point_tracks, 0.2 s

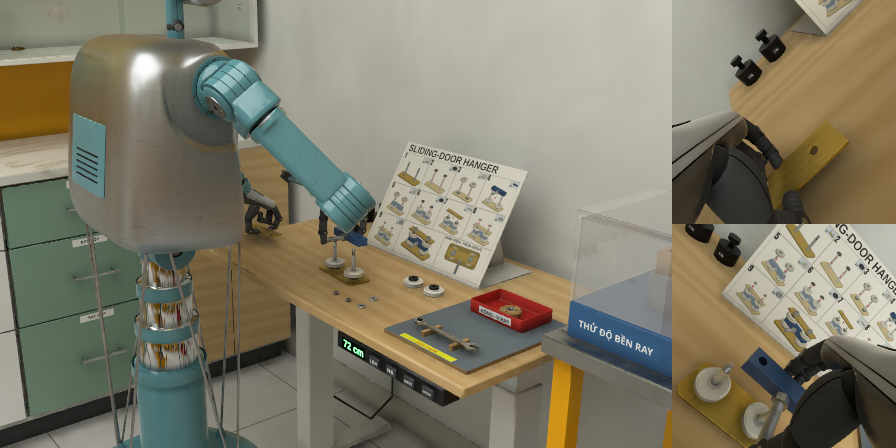R 9 28 2000, 0 95 30, 85 -16 50, 75, tips 16 4 125, 21 93 126, 4 94 125. L -200 27 2310, 0 95 30, -81 18 -56, 17, tips 17 -25 106, 17 -68 108, 6 -45 63. Base. Camera 749, 0 -95 -31
0: (339.0, 186.1, 1.965)
1: (321.8, 238.0, 1.977)
2: (355.7, 231.4, 2.024)
3: (0.016, 0.004, 0.125)
4: (0.021, 0.093, 0.126)
5: (0.004, 0.094, 0.125)
10: (261.2, 190.9, 2.274)
11: (256.7, 234.1, 2.299)
12: (268.1, 231.7, 2.320)
13: (0.017, -0.025, 0.106)
14: (0.017, -0.068, 0.108)
15: (0.006, -0.045, 0.063)
base: (0.000, 0.000, 0.000)

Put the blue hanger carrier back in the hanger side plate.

0: (333.6, 183.9, 1.980)
1: (319.3, 234.9, 1.995)
2: (347.8, 229.5, 2.036)
3: (0.016, 0.030, 0.123)
4: (0.020, 0.077, 0.126)
5: (0.004, 0.085, 0.125)
10: (261.1, 190.8, 2.274)
11: (259.0, 233.5, 2.303)
12: (265.7, 232.1, 2.316)
13: (0.018, -0.030, 0.104)
14: (0.018, -0.059, 0.105)
15: (0.006, -0.044, 0.064)
